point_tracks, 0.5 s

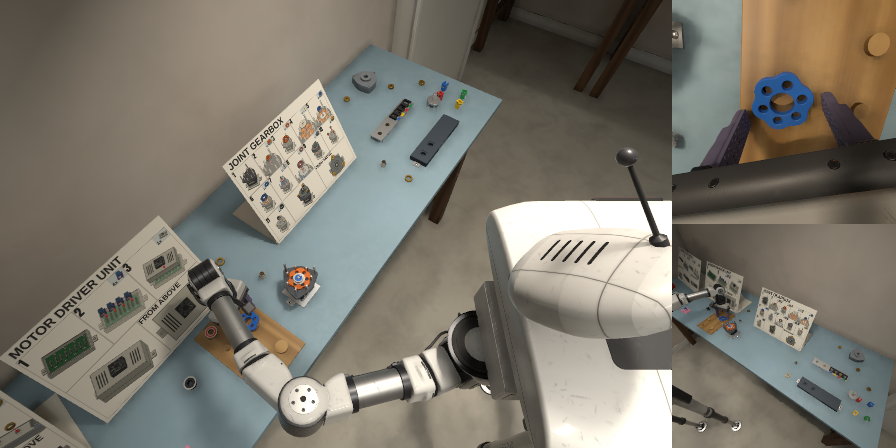R -247 256 1128, 22 61 76, -29 79 -55, 76. Base. Camera 1968, -1 -53 -85
0: (224.1, 297.2, 1.037)
1: (250.0, 302.5, 1.154)
2: (235.4, 335.2, 1.102)
base: (0.000, 0.000, 0.000)

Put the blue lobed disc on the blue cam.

0: (224.6, 297.9, 1.039)
1: (249.2, 306.1, 1.152)
2: (237.4, 332.6, 1.109)
